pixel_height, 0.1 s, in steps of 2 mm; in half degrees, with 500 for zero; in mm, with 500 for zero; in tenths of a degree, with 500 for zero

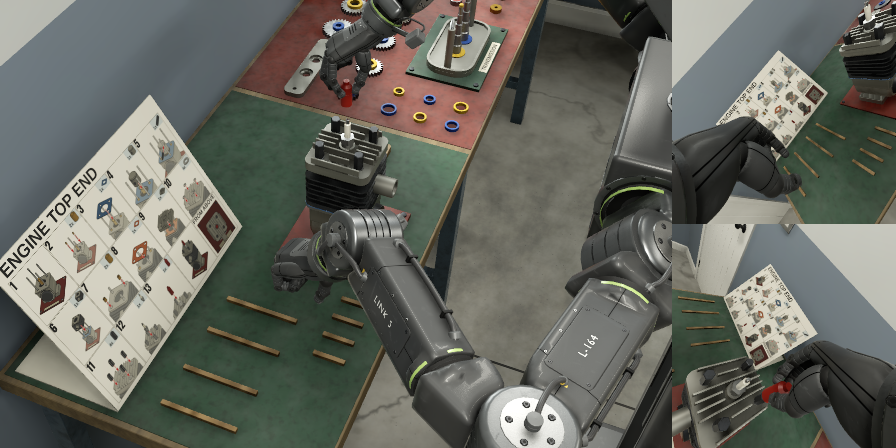R 21 840 1085, 0 100 0, -99 0 -13, 11, tips 13 27 104, 20 48 104, 5 51 105, -9 36 47, -18 35 43. L -33 883 710, 0 100 0, 79 0 -61, 14, tips 13 -20 105, 13 -58 106, 5 -36 62, -8 -34 56, -18 -33 50. Base. Camera 1954, 0 73 68, 100 -1 0

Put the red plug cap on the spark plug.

R346096561500500500490t501517494i498494498m500491496r500499500l500500500 L306288536500500500499t500500500i500500500m500501500r500500499l500500500 B500500500
